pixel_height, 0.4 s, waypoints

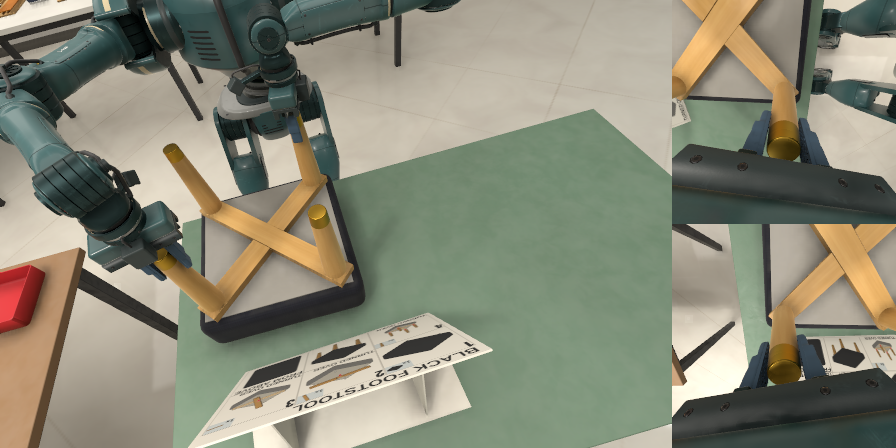R -345 461 263, 1 100 0, 89 -1 46, 35. L -151 461 575, 0 100 0, -5 0 100, 35. Base. Camera 752, -12 81 57, 99 14 0

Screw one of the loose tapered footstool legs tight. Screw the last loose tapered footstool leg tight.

R172265291500579500465 L296129292500579500465
